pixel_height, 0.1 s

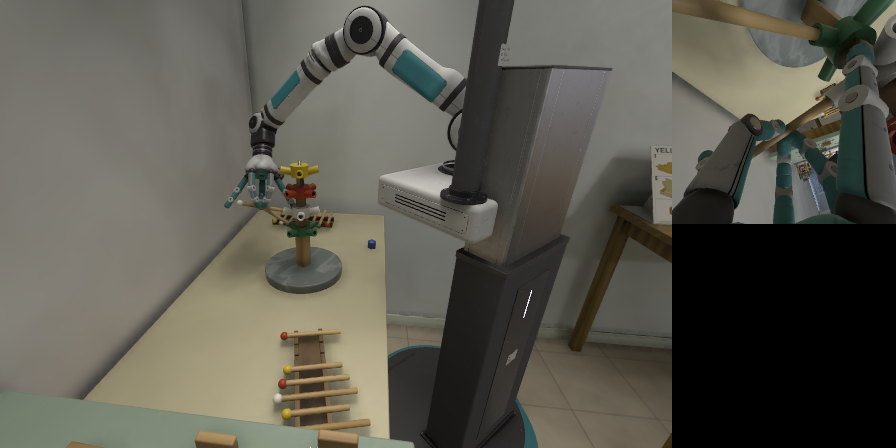R -223 340 900, 2 82 -57, 18 -56 -81, 6, tips 0 -11 145, 100 -32 140, 6 9 145, -7 9 145, -100 -32 140. Base. Camera 576, 0 41 91, 100 0 0

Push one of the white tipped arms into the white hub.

R260204235500500500511t500528478i500500500m488476481r511474479l499500499 B500500500
